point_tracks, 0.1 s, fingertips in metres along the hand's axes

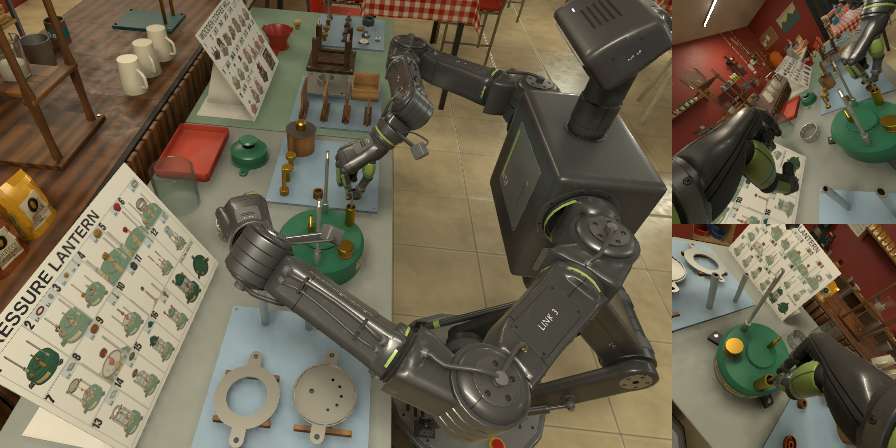R 33 -65 992, -10 70 70, -96 11 -25, 0, tips 16 36 125, 17 52 126, 6 45 63, -10 43 56, -22 42 51. L -135 21 765, -15 40 90, 27 90 -35, 28, tips 16 -17 107, 16 -76 108, 6 -44 74, -10 -40 66, -21 -39 59. Base. Camera 808, 5 -71 -71
0: (357.7, 147.7, 0.907)
1: (354.6, 192.5, 0.994)
2: (345.8, 193.4, 0.989)
3 thumb: (0.016, 0.036, 0.125)
4 index: (0.017, 0.052, 0.126)
5 middle: (0.006, 0.045, 0.063)
6 ring: (-0.010, 0.043, 0.056)
7 little: (-0.022, 0.042, 0.051)
10: (254.1, 204.2, 0.657)
11: (257.6, 248.4, 0.757)
12: (251.8, 222.6, 0.774)
13 thumb: (0.016, -0.017, 0.107)
14 index: (0.016, -0.076, 0.108)
15 middle: (0.006, -0.044, 0.074)
16 ring: (-0.010, -0.040, 0.066)
17 little: (-0.021, -0.039, 0.059)
base: (0.000, 0.000, 0.000)

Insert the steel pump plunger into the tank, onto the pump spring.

0: (357.4, 149.5, 0.910)
1: (354.4, 194.0, 0.997)
2: (345.7, 194.9, 0.992)
3 thumb: (0.017, 0.048, 0.121)
4 index: (0.017, 0.048, 0.123)
7 little: (-0.021, 0.042, 0.051)
10: (254.0, 204.3, 0.657)
11: (257.5, 248.6, 0.757)
12: (251.7, 222.7, 0.774)
17 little: (-0.022, -0.039, 0.060)
